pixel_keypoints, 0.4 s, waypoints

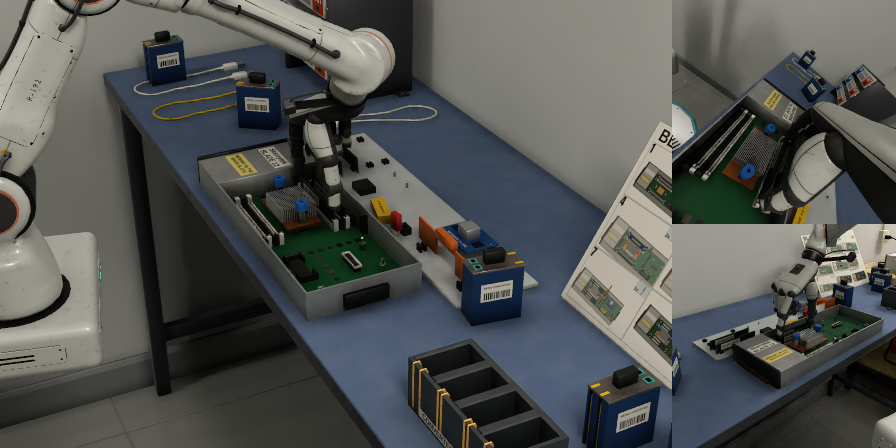R -33 -69 1868, 2 87 50, -43 -44 79, 79, tips 21 -2 177, 21 135 178, 9 61 105, -14 57 94, -31 55 84. Base. Camera 1805, -2 -87 -49

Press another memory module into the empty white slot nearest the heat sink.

R480315505494431506470398504t500503500i500498500m500501500r500500500l501500500
